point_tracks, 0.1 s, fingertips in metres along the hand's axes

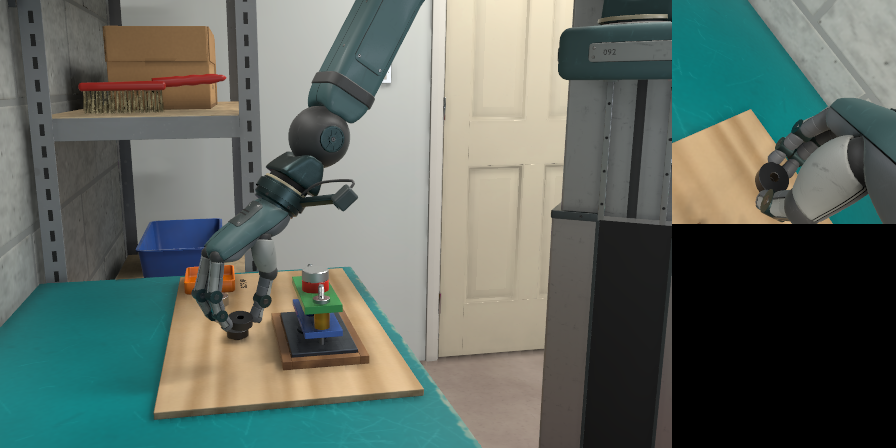R -115 108 798, 0 98 20, -89 9 -45, 23, tips 15 28 124, 24 66 126, 7 65 125. Base. Camera 350, -1 -98 -21
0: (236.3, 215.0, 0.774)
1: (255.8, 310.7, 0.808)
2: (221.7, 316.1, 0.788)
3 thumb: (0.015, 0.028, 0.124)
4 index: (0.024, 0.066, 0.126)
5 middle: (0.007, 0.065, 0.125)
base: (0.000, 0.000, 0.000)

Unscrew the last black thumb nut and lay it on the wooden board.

0: (237.2, 250.1, 0.783)
1: (249.8, 344.5, 0.813)
2: (227.9, 348.3, 0.800)
3 thumb: (0.016, 0.039, 0.121)
4 index: (0.023, 0.059, 0.124)
5 middle: (0.006, 0.059, 0.123)
